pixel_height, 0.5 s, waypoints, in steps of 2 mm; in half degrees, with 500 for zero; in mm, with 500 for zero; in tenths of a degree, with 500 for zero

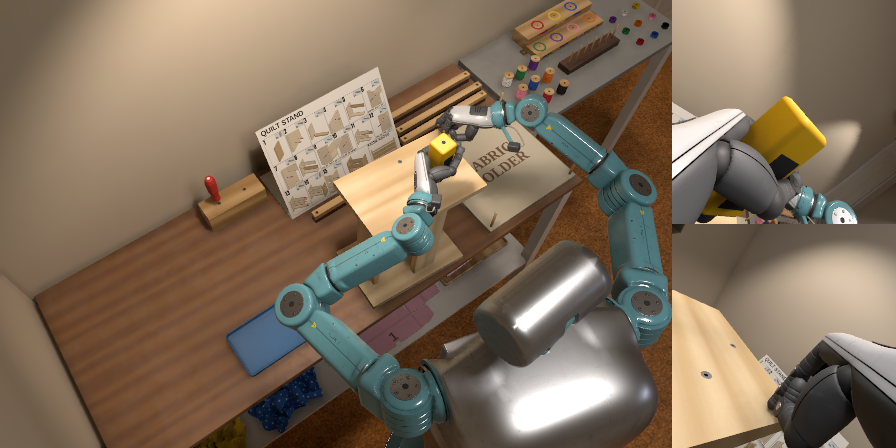R 237 1191 943, -50 87 -2, -83 -48 29, 0, tips 21 44 80, 18 43 122, 6 44 75. L 238 1038 796, 84 -7 54, 54 1 -84, 0, tips 19 -39 119, 21 -52 122, 5 -41 119. Base. Camera 2397, -2 86 51, 100 2 0

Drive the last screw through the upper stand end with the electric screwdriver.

R440143592498499497500t500500501i503491496m500500500 L456151671500504496500t501476488i499522490m500503498 B501500500
